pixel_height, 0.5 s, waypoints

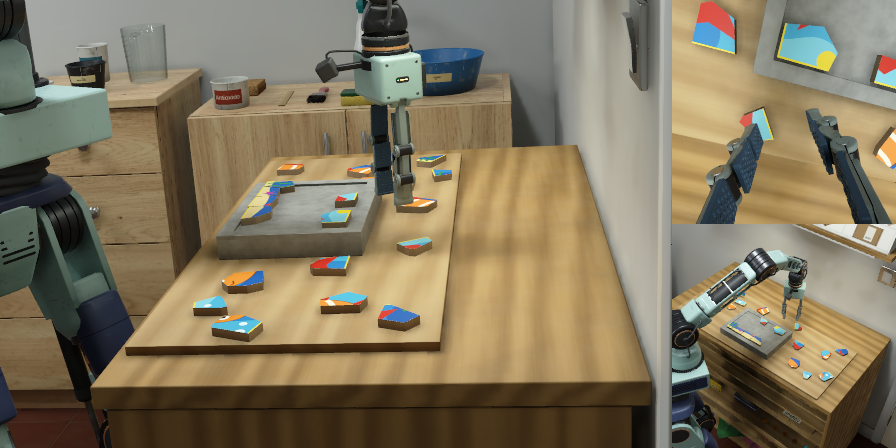R 49 392 1474, -1 100 1, -38 -2 93, 51. Base. Camera 491, -2 29 96, 100 7 0

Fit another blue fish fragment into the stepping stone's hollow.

R409199085499498499500
